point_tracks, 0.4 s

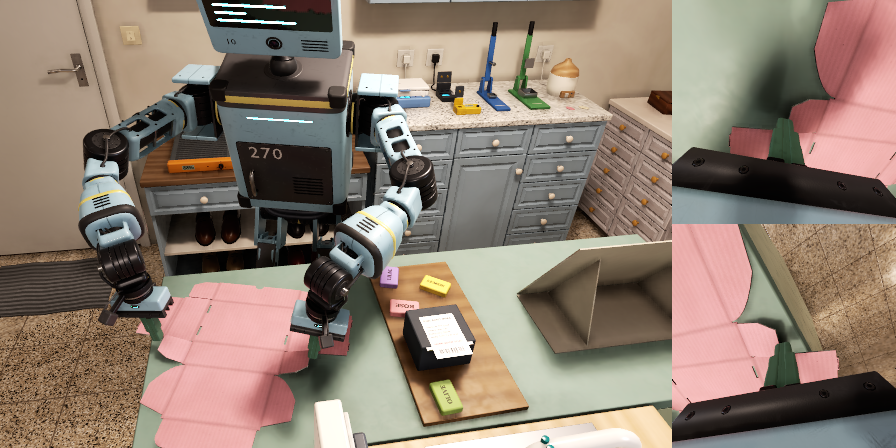R -393 242 1095, 12 82 56, -98 3 17, 0. L -48 271 1061, -16 80 58, -98 -20 0, 0. Base. Camera 870, 2 -82 -57
0: (137.1, 292.7, 1.027)
1: (160.0, 333.3, 1.093)
2: (151.6, 333.2, 1.096)
10: (320.6, 311.4, 0.991)
11: (307.8, 349.5, 1.061)
12: (317.0, 351.4, 1.061)
base: (0.000, 0.000, 0.000)

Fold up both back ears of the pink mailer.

0: (139.2, 298.3, 1.037)
1: (163.0, 338.2, 1.102)
2: (154.6, 338.2, 1.105)
10: (320.2, 317.4, 1.000)
11: (306.1, 354.2, 1.071)
12: (315.2, 356.2, 1.071)
